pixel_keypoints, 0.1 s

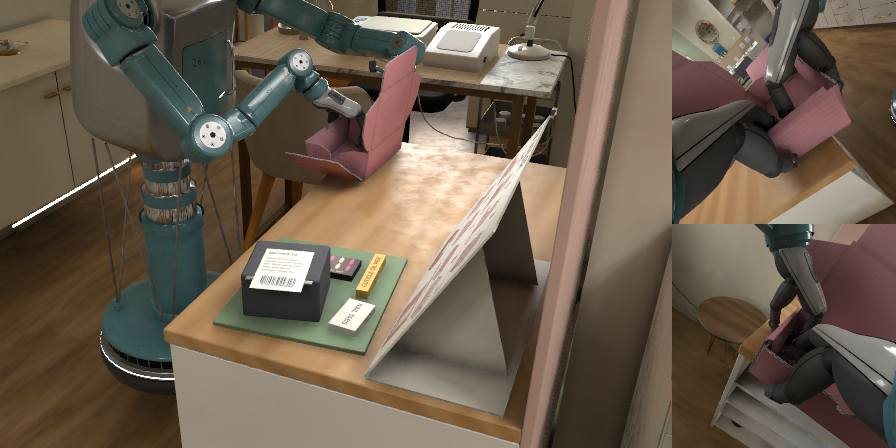R 33 -203 1768, 13 78 61, 93 12 -35, 35, tips 16 20 125, 21 70 125, 5 70 124. L 114 -205 1762, -3 91 41, 35 -38 86, 16, tips 16 -31 123, 21 -61 125, 4 -63 125. Base. Camera 1486, 1 -88 -47

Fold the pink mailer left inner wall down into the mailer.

R507312502503376502521379503t500502500i500500500m500500502 L551295504549368498546371505t502476491i499518493m500510496 B500500500
